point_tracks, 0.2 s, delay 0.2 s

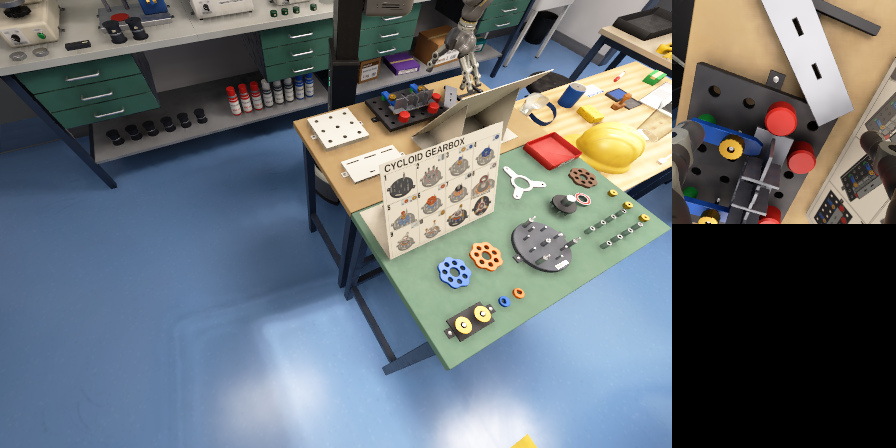R 458 -613 1157, -5 53 85, 70 63 -35, 140, tips 0 -83 177, 30 124 157, 0 80 179, -30 124 158. Base. Camera 1588, 4 -54 -84
0: (458.2, 43.4, 1.055)
1: (430.1, 66.3, 1.185)
2: (462.4, 83.3, 1.129)
3: (0.000, -0.083, 0.177)
4: (0.030, 0.124, 0.157)
5: (0.000, 0.080, 0.179)
6: (-0.030, 0.124, 0.158)
base: (0.000, 0.000, 0.000)

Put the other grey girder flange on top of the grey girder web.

0: (468.0, 41.7, 1.071)
1: (439.1, 67.5, 1.184)
2: (469.2, 78.6, 1.156)
3: (0.000, -0.071, 0.176)
4: (0.030, 0.125, 0.157)
5: (0.000, 0.062, 0.178)
6: (-0.030, 0.125, 0.157)
